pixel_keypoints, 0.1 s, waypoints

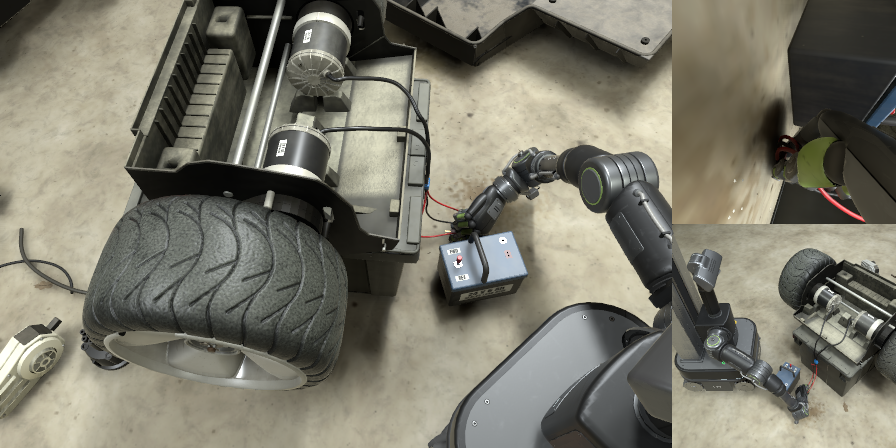R 278 8 1223, -69 17 70, -27 84 -47, 0, tips 16 48 112, 17 78 113, 7 50 65, -12 47 59, -26 45 54. Camera 1119, -10 -47 -88

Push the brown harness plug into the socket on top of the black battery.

R666485493619494494617505494t500503499i500498500m500501500r500499500l500500499
